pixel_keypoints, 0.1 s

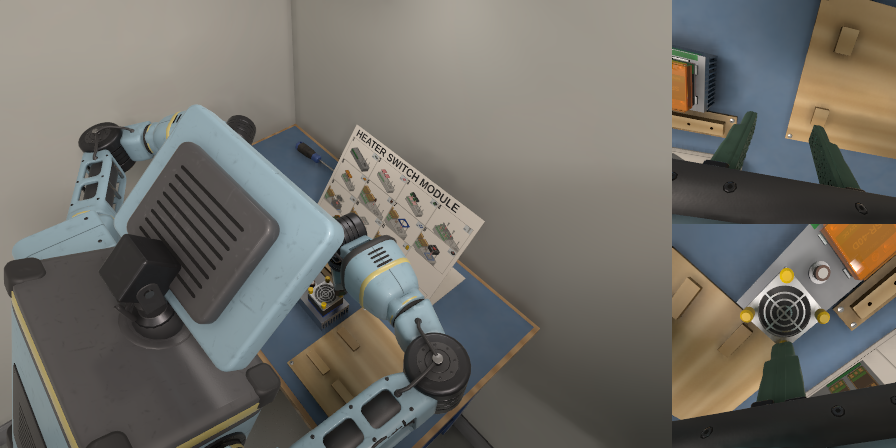R 11 151 1018, -2 63 78, -14 -77 62, 0. L -225 -63 1149, -3 64 76, -62 -61 49, 55. Base. Camera 973, 4 -64 -76

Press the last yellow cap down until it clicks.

R505559514504608512503597512 L408411501407450501422475501 B500500500
